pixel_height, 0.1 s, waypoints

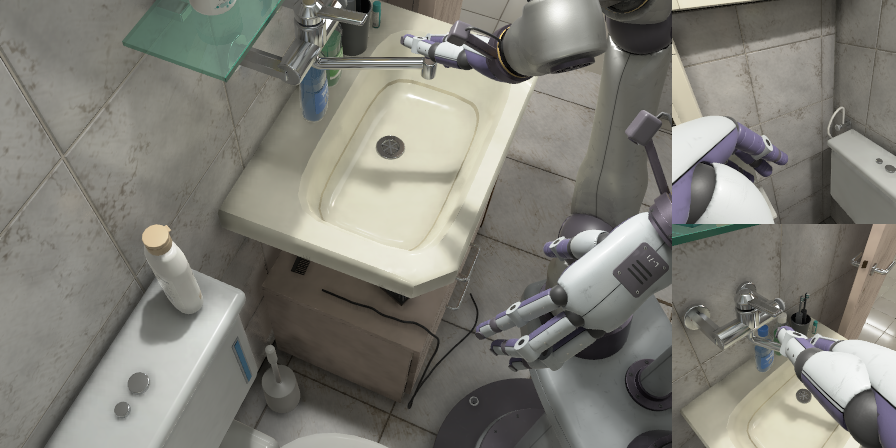R 106 727 602, -47 86 -20, -2 22 98, 33, tips 65 111 84, 33 157 108, 5 165 116, -22 155 112. L 183 655 300, -41 88 25, 59 4 81, 106, tips 17 12 136, 28 -115 137, 6 -116 138, -18 -116 134. Camera 1055, -1 86 50, 100 2 0

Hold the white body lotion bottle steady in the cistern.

R424106328500500500467t477478521i497470523m500366480r511380490 L525291400
